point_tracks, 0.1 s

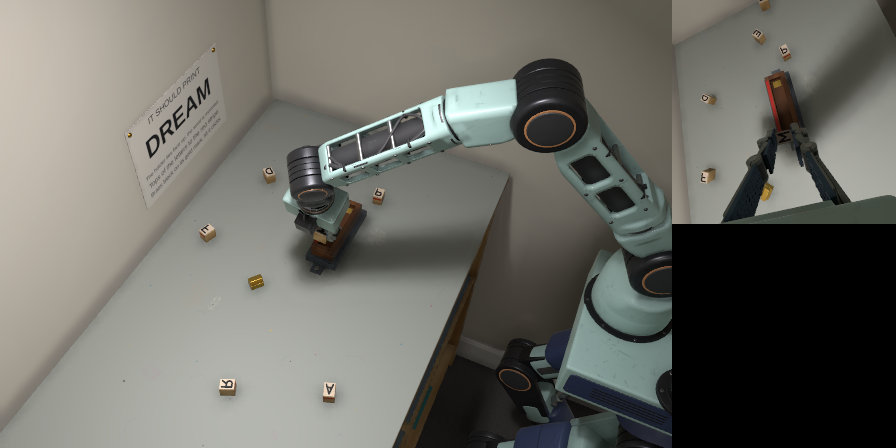R -24 8 1299, 5 30 95, 89 42 -18, 25. Base. Camera 1916, 1 -65 -76
0: (317.2, 207.2, 1.185)
1: (311.4, 222.4, 1.303)
2: (332.6, 232.5, 1.295)
base: (0.000, 0.000, 0.000)

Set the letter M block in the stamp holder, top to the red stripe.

0: (319.6, 204.9, 1.191)
1: (319.5, 223.1, 1.307)
2: (328.9, 227.5, 1.304)
